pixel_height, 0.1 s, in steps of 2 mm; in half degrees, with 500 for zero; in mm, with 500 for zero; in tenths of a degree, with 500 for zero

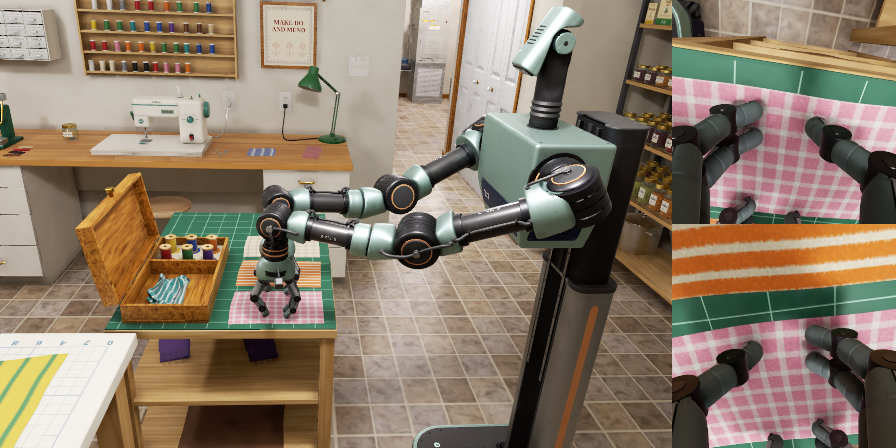R -127 698 1195, 0 100 -2, 100 0 -2, 32, tips 0 -25 146, 12 24 147, -12 24 147. L -120 699 1085, 0 100 2, -99 0 -15, 32, tips 0 25 146, 12 -24 147, -12 -24 147. Base. Camera 1582, 1 40 92, 100 -3 0

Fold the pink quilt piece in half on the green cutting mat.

R277287440500500500499t500500500i500500500m500500500 L275310440500500500501t500500500i500500500m500500500
